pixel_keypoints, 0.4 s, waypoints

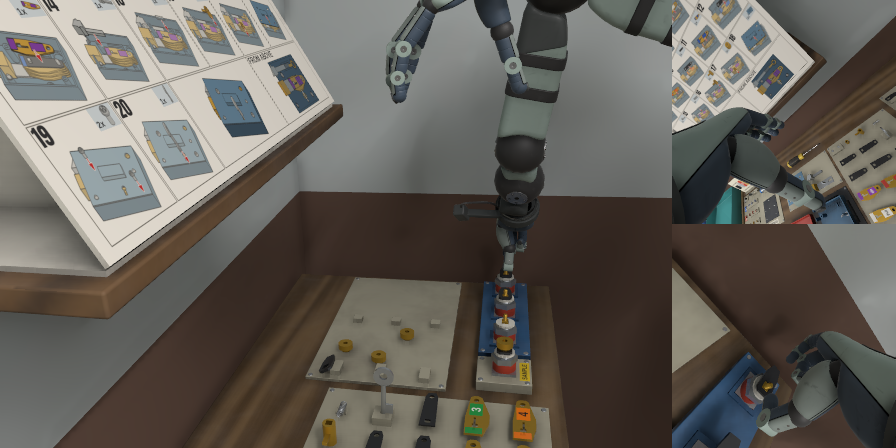R 286 68 1098, 6 94 34, 23 -34 91, 29, tips 12 11 91, 13 68 92, 5 36 62, -8 34 55. L 103 -117 551, 6 94 34, 99 -3 -10, 81, tips 13 10 103, 18 -89 104, 3 -89 105, -11 -90 102. Base. Camera 1320, -6 -94 -34

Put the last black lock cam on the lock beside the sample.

R669457496667569495667550499t499500500i500500500m500500500r500500499 L619103490679291492558299492 B531559500
